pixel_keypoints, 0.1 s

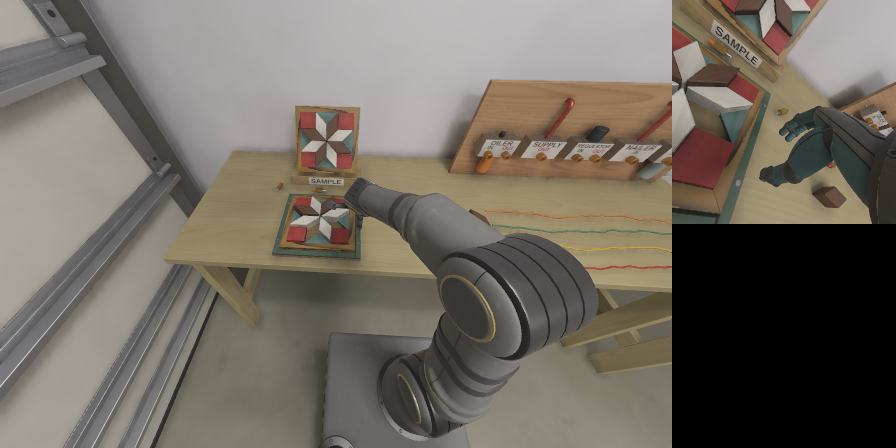R 83 -15 682, 0 65 76, 37 -71 60, 51, tips 12 7 105, 18 71 106, 4 71 106. Base. Camera 1459, 0 -65 -76

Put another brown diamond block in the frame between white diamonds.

R556442509544500506552474511t500500500i500500500m500500500
